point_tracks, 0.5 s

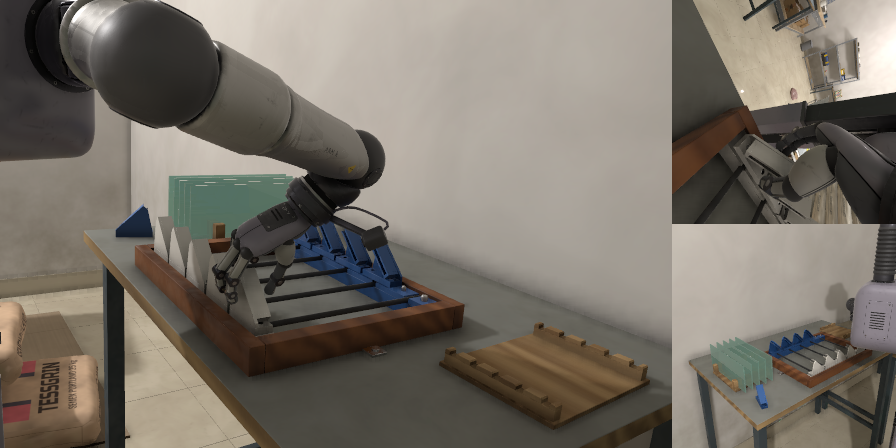R -103 79 700, -29 81 51, -84 5 -54, 38, tips 13 14 104, 20 65 106, 6 65 105, -8 34 53. Base. Camera 1113, 7 -97 -22
0: (273.3, 206.8, 0.638)
1: (271.8, 285.6, 0.715)
2: (228.2, 290.6, 0.684)
3: (0.013, 0.014, 0.104)
4: (0.020, 0.065, 0.106)
5: (0.006, 0.065, 0.105)
6: (-0.008, 0.034, 0.053)
base: (0.000, 0.000, 0.000)

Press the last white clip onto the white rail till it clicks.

0: (273.6, 209.3, 0.609)
1: (269.4, 287.4, 0.690)
2: (224.6, 293.6, 0.658)
6: (-0.008, 0.034, 0.055)
